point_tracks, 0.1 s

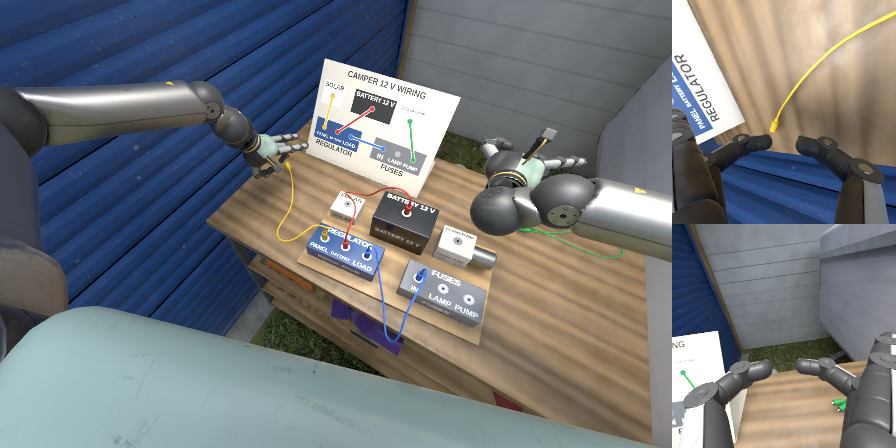R 380 -156 563, 55 -58 60, 83 49 -28, 24, tips 0 -21 129, 23 101 131, 0 20 130, -23 102 129. L -176 -175 823, 25 18 95, -73 68 6, 23, tips 0 21 129, 23 -103 129, 0 -20 130, -23 -103 129. Base. Head 13 56. Camera 678, 0 -56 -83
0: (508.8, 175.4, 0.491)
1: (508.1, 143.2, 0.569)
2: (529.5, 151.9, 0.556)
3: (0.000, -0.021, 0.129)
4: (0.023, 0.101, 0.131)
5: (0.000, 0.020, 0.130)
6: (-0.023, 0.102, 0.129)
10: (256.0, 147.5, 0.708)
11: (271.6, 170.1, 0.824)
12: (282.0, 160.2, 0.821)
13: (0.000, 0.021, 0.129)
14: (0.023, -0.103, 0.129)
15: (0.000, -0.020, 0.130)
16: (-0.023, -0.103, 0.129)
base: (0.000, 0.000, 0.000)
head: (0.223, 0.979)

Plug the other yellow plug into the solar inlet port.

0: (508.9, 175.4, 0.491)
1: (508.1, 143.2, 0.569)
2: (529.5, 152.0, 0.556)
3: (0.000, -0.022, 0.129)
4: (0.023, 0.104, 0.128)
6: (-0.023, 0.102, 0.130)
10: (266.2, 149.0, 0.735)
11: (274.5, 167.5, 0.854)
12: (285.5, 159.4, 0.853)
13: (0.000, 0.021, 0.130)
15: (0.000, -0.020, 0.131)
base: (0.000, 0.000, -0.001)
